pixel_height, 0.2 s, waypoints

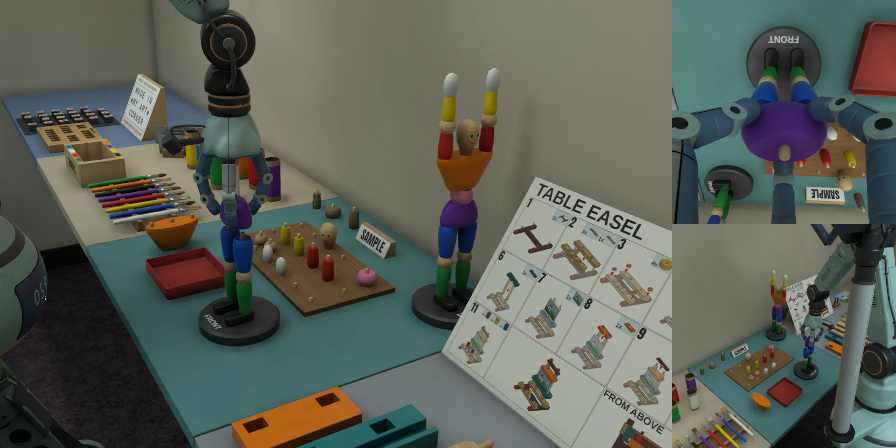R -148 389 947, -1 100 -1, -7 0 100, 44, tips 0 -30 146, 26 15 147, -27 15 147. Base. Camera 593, 1 40 92, 100 -2 0

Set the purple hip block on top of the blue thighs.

R232211199500499500485t500502499i494499499m508497498 B500500500
